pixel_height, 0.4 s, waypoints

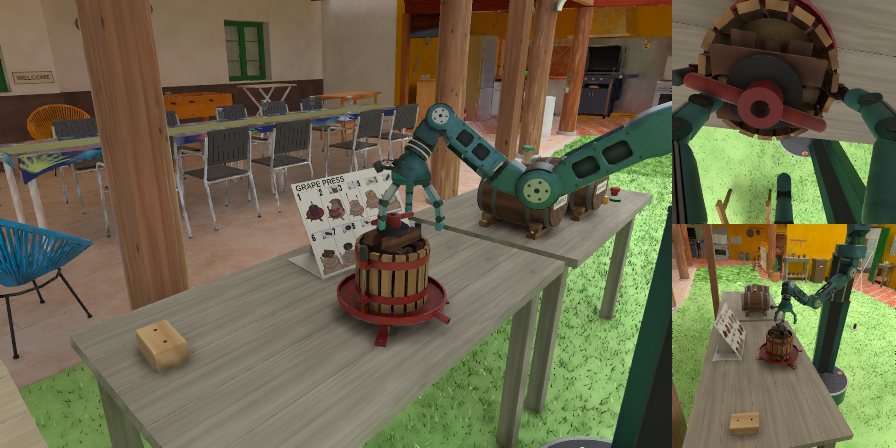R 173 364 1041, 1 100 0, 92 -1 39, 134, tips 0 -75 153, 66 38 152, -65 38 152. Base. Camera 619, 0 34 94, 100 1 0

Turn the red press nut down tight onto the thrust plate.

R404210254500500501502t500498499i500500500m500500500 B500500500
